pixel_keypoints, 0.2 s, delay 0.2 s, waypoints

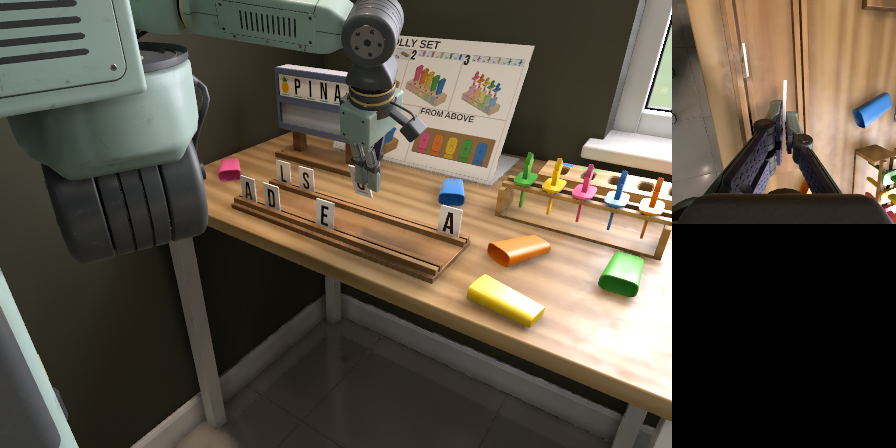R 55 -77 776, 4 67 75, 64 -59 50, 2. Camera 426, -2 -88 -48

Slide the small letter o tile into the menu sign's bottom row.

R521313595537386602542375593
